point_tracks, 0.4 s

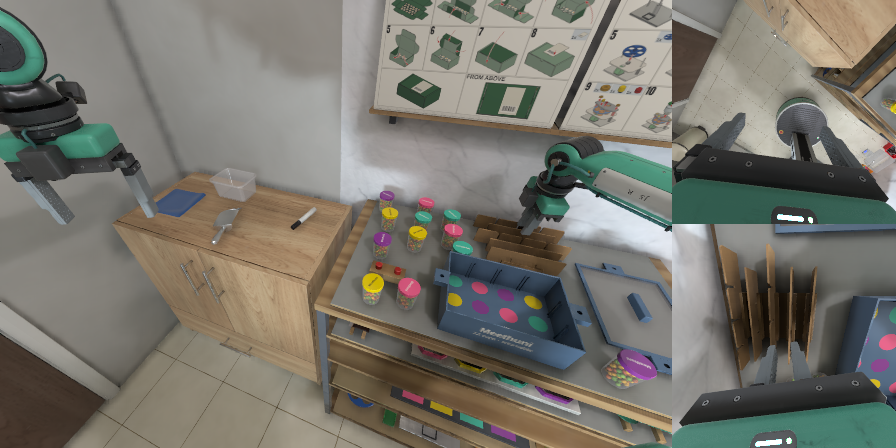R 495 6 694, 5 69 72, -17 72 -68, 21. L -342 -19 397, 0 77 64, 99 -9 10, 110. Base. Camera 571, 0 -77 -64
0: (548.9, 189.3, 0.607)
1: (522.0, 219.8, 0.707)
2: (526.8, 231.0, 0.680)
10: (51.5, 130.1, 0.320)
11: (152.3, 206.5, 0.403)
12: (58.3, 213.6, 0.390)
base: (0.000, 0.000, 0.000)

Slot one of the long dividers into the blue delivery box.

0: (548.9, 194.3, 0.654)
1: (525.5, 223.8, 0.750)
2: (527.4, 233.6, 0.723)
10: (51.6, 130.2, 0.321)
11: (152.3, 206.5, 0.403)
12: (58.3, 213.6, 0.390)
base: (0.000, 0.000, 0.001)
